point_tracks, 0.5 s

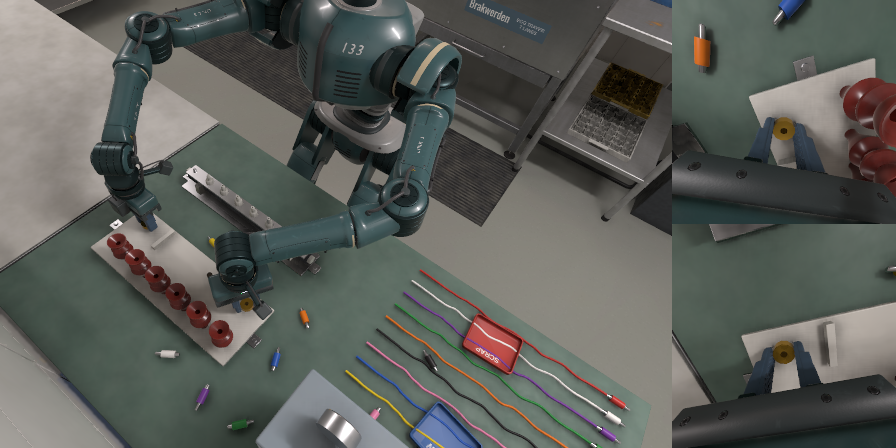R -441 -6 942, -9 57 82, 80 53 -28, 27. L -188 167 850, -8 56 82, -92 28 -28, 27. Base. Camera 834, 9 -57 -82
0: (128.4, 187.7, 0.843)
1: (139.0, 215.2, 0.948)
2: (152.3, 225.9, 0.935)
10: (239.2, 276.5, 0.751)
11: (234.6, 306.0, 0.843)
12: (256.4, 298.7, 0.856)
base: (0.000, 0.000, 0.000)

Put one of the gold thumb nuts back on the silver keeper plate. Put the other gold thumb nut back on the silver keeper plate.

0: (127.1, 175.4, 0.823)
1: (141.7, 208.0, 0.924)
2: (148.1, 212.2, 0.919)
10: (242.1, 265.0, 0.731)
11: (243.1, 294.6, 0.827)
12: (252.4, 290.8, 0.834)
